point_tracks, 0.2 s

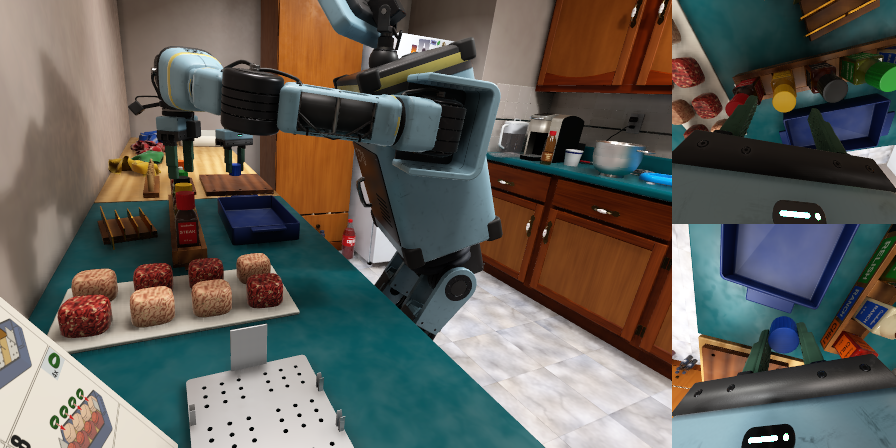R -324 -179 1193, -9 94 33, -57 23 -79, 36. L -358 -125 865, -7 94 33, 4 -33 94, 72. Base. Camera 378, 7 -94 -32
0: (233.6, 128.6, 1.153)
1: (240.5, 166.1, 1.215)
2: (226.8, 168.0, 1.171)
10: (176.9, 115.3, 0.825)
11: (188.7, 165.4, 0.908)
12: (171.6, 172.9, 0.821)
base: (0.000, 0.000, 0.000)

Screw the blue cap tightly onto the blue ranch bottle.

0: (221.0, 122.9, 1.121)
1: (225.5, 161.2, 1.185)
2: (217.5, 163.9, 1.138)
10: (176.9, 115.2, 0.825)
11: (188.7, 165.3, 0.908)
12: (171.6, 172.9, 0.821)
